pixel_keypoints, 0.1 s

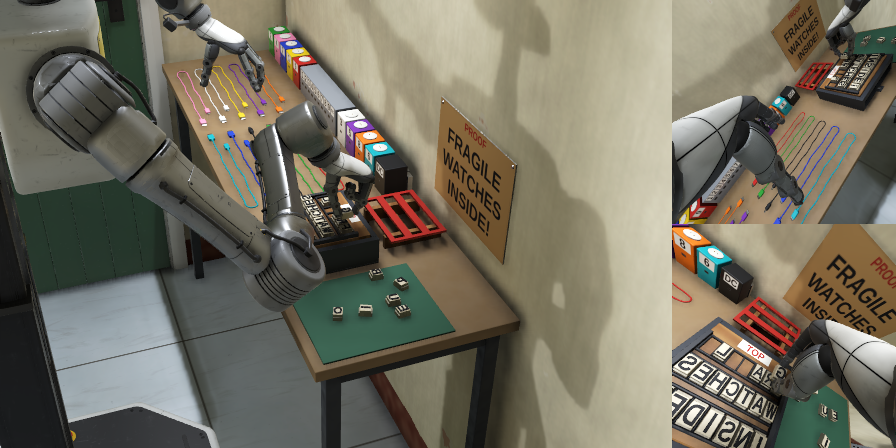R 22 -30 1735, -7 85 53, 93 -14 34, 10, tips 16 33 134, 16 69 136, 7 49 68, -11 47 60. L -237 -314 1925, 0 83 55, -100 -5 7, 104, tips 9 10 133, 25 -112 135, 6 -113 135, -11 -113 131. Base. Camera 1048, 0 -83 -56

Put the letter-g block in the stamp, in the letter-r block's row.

R505386518497464518506462516t500509498i501491498m500500500r500500500 L390214500 B500500500
